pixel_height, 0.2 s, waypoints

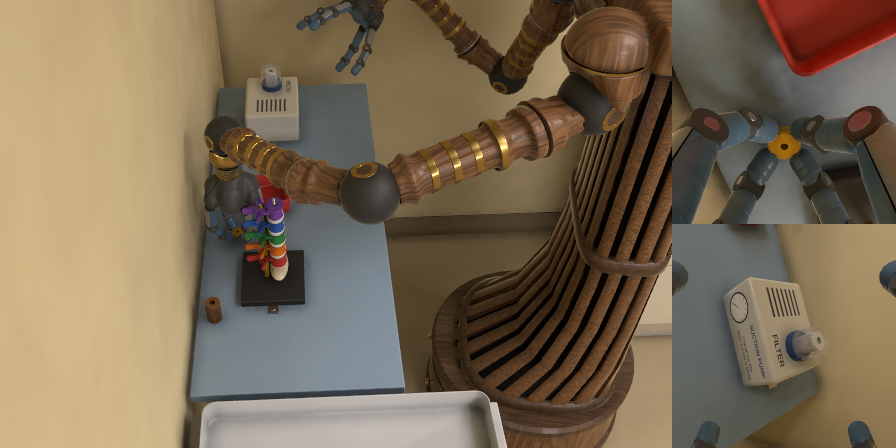R -24 1130 1794, -70 50 -51, -65 -15 74, 195, tips 0 -110 179, 109 0 179, 0 109 179, -109 0 179. L -236 1297 1276, 0 100 0, 81 0 58, 23, tips 0 21 178, 21 0 177, 0 -21 177, -21 0 178. Base. Camera 1328, 0 71 71, 100 0 0

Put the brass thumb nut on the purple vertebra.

R328046199t500500500i500500500m500500500r500500500 L235216074499500500485t500495498i492500496m500508496r509500496 B500500500
